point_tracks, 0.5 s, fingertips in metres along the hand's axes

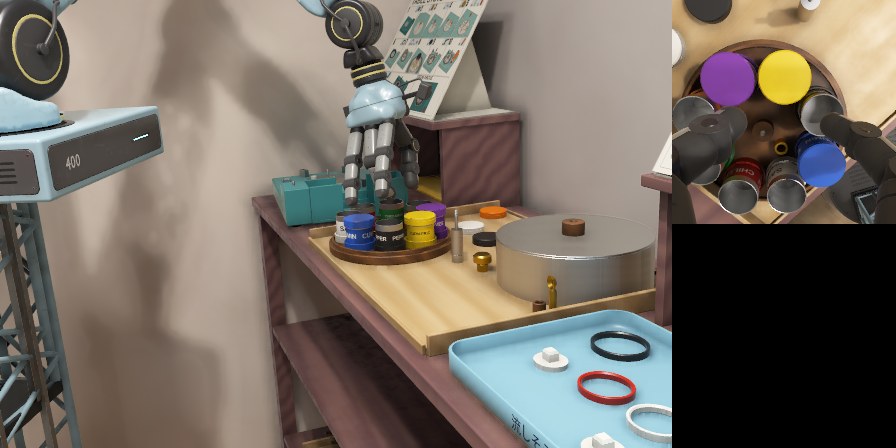R 109 -72 1266, 28 95 12, -52 25 -81, 58, tips 0 -42 176, 30 115 165, 0 39 177, -30 113 167. Camera 402, -7 -96 -26
0: (379.2, 114.0, 1.252)
1: (408.3, 176.9, 1.298)
2: (387.7, 186.2, 1.234)
3 thumb: (0.000, -0.042, 0.176)
4 index: (0.030, 0.115, 0.165)
5 middle: (0.000, 0.039, 0.177)
6 ring: (-0.030, 0.113, 0.167)

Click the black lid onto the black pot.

0: (464.6, 120.5, 1.254)
1: (478.8, 184.2, 1.314)
2: (459.8, 194.1, 1.250)
3 thumb: (0.000, -0.043, 0.176)
4 index: (0.030, 0.124, 0.158)
5 middle: (0.000, 0.041, 0.178)
6 ring: (-0.030, 0.124, 0.157)
